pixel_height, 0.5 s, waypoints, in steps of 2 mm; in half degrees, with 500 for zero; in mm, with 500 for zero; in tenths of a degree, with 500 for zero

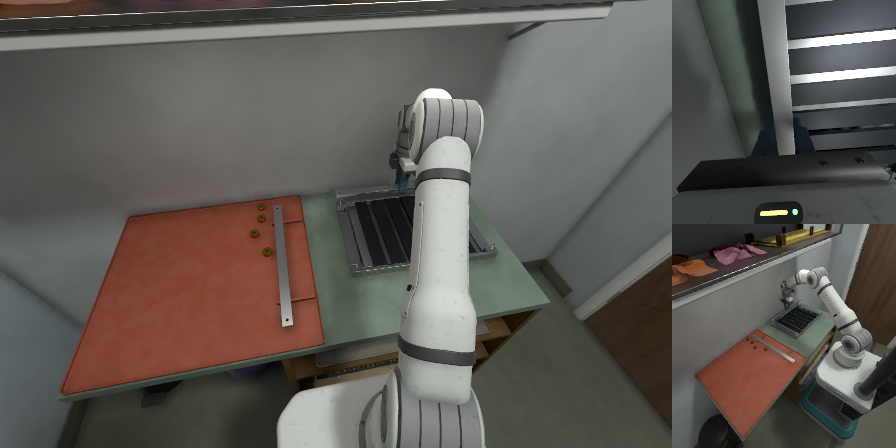R 207 613 749, 0 100 0, 16 0 -99, 26. Base. Camera 1519, 0 73 69, 100 0 0

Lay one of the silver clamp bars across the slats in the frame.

R399188443500500500474 B500500500
